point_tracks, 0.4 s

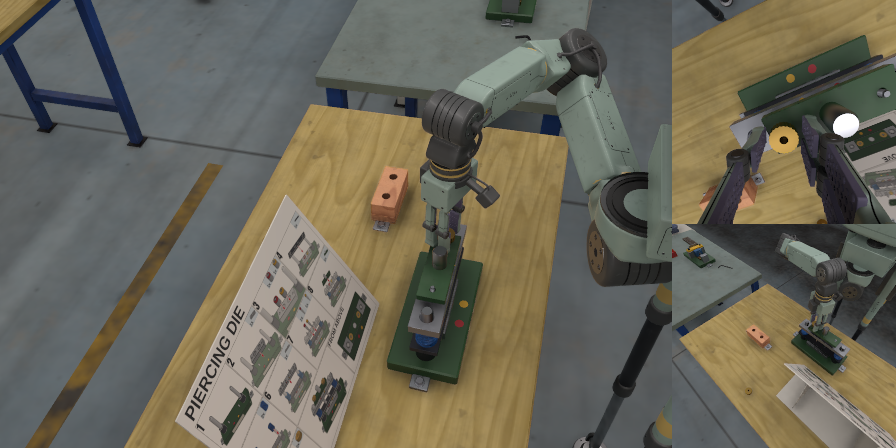R 189 13 1157, 8 68 73, -66 58 -47, 37. Base. Camera 1048, -8 -68 -73
0: (448.2, 179.7, 1.070)
1: (454.9, 220.8, 1.171)
2: (435.5, 240.5, 1.144)
base: (0.000, 0.000, 0.000)

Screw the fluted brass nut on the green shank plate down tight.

0: (448.0, 179.6, 1.070)
1: (443.7, 226.5, 1.164)
2: (447.1, 234.9, 1.150)
